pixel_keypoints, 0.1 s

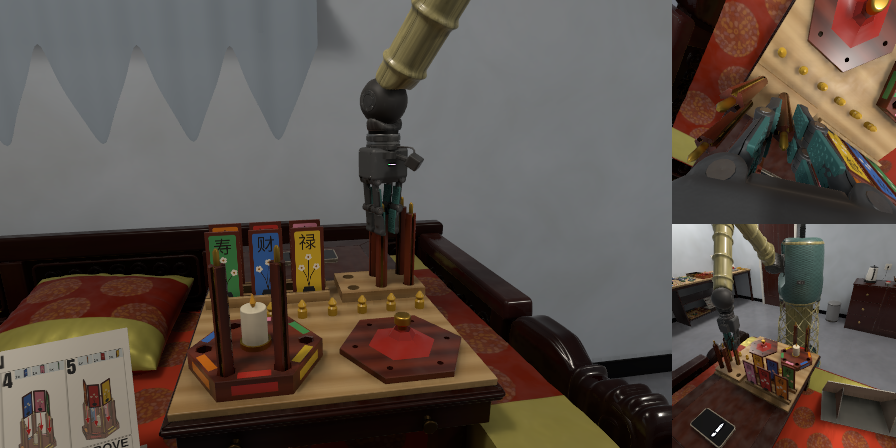R 91 -2 836, 2 97 25, -87 14 -46, 19. Base. Camera 599, -1 -97 -25

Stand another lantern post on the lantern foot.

R546402498551491496539494501 B500500500
